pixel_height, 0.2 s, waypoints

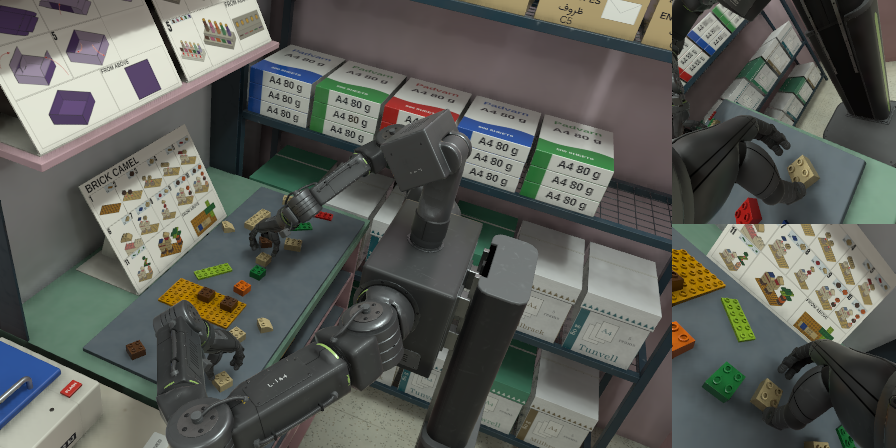R -57 966 1275, 0 100 -1, -89 0 46, 44, tips 12 11 104, 20 67 105, 6 68 105, -8 34 55, -18 33 50. L -99 963 844, 0 100 0, -73 0 -68, 43, tips 13 -11 104, 20 -67 106, 5 -67 105, -8 -33 55, -18 -33 50. Base. Camera 1024, 8 56 83, 99 -14 0

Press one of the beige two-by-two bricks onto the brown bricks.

R263252044501500500496t501503500i500497500m500498500r500500500l500500500 L222369061500500500499t500499500i500500500m500500500r500500500l500499500 B500500500
